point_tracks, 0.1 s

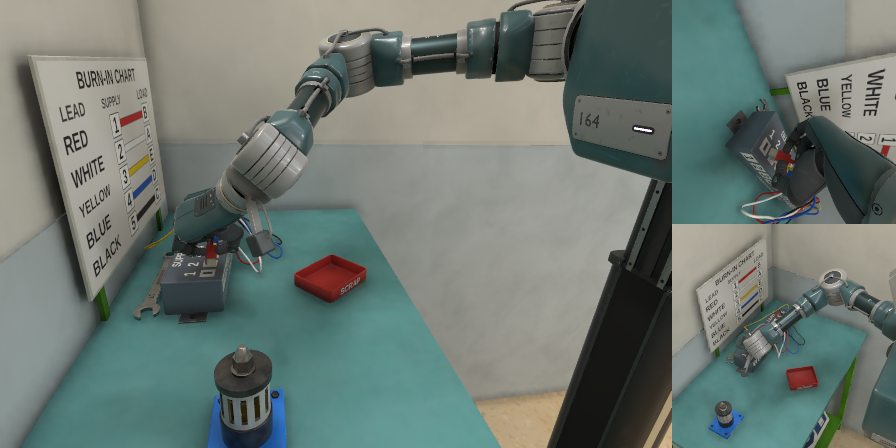R -200 46 614, -9 52 85, -98 8 -16, 4, tips 19 33 106, 19 59 108, 6 45 63, -10 43 56, -22 42 51. Base. Camera 1194, 4 -92 -39
0: (194.5, 210.3, 0.512)
1: (218.5, 250.6, 0.615)
2: (203.1, 252.0, 0.612)
3: (0.019, 0.033, 0.106)
4: (0.019, 0.059, 0.108)
5: (0.006, 0.045, 0.063)
6: (-0.010, 0.043, 0.056)
7: (-0.022, 0.042, 0.051)
base: (0.000, 0.000, 0.000)

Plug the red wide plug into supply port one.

0: (194.7, 210.2, 0.512)
1: (217.4, 250.6, 0.615)
2: (204.5, 251.8, 0.612)
3: (0.019, 0.040, 0.103)
4: (0.020, 0.051, 0.103)
6: (-0.010, 0.043, 0.055)
